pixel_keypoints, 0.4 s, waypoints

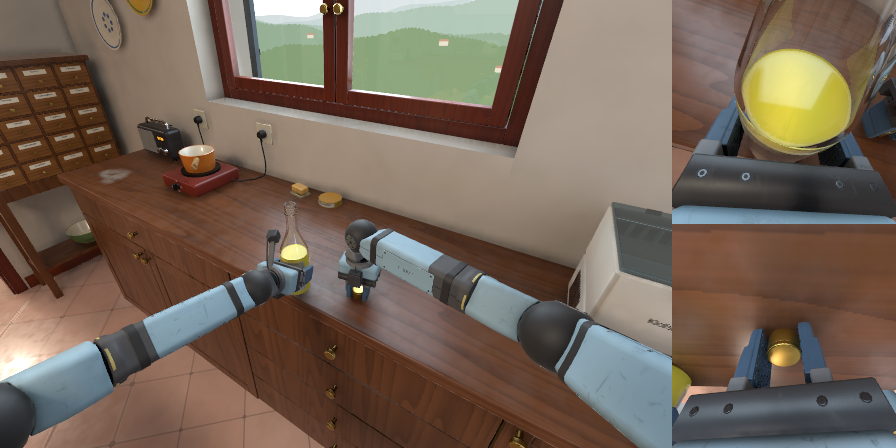R 58 173 831, 0 84 54, 93 20 -30, 31. L -106 116 827, 37 -11 92, 91 22 -34, 71. Camera 609, 0 -84 -54

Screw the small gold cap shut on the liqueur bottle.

R523540493518593489525596500 L432585500472572502445560498
